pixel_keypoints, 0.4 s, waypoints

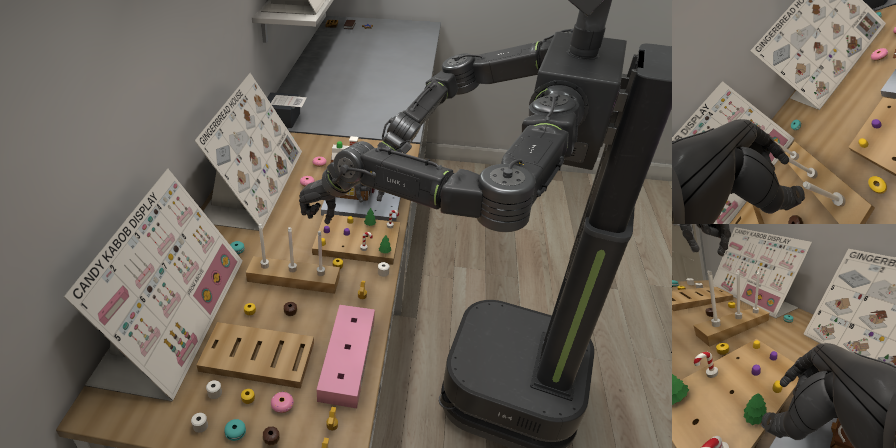R 90 -70 1515, 4 98 17, -100 5 -4, 22, tips 13 15 105, 13 63 105, 5 36 63, -8 34 56, -18 33 50. L -39 -16 1270, 1 79 62, 89 27 -36, 17, tips 13 -18 105, 13 -61 105, 5 -36 62, -8 -34 56, -18 -33 50. Base. Camera 969, -1 -79 -62

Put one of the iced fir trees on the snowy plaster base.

R531422506542488506524489506t500500500i500500500m500500500r500500500l500500500 L480419500488490501476485499t500500500i500500500m500500500r500500500l500500500 B500500500
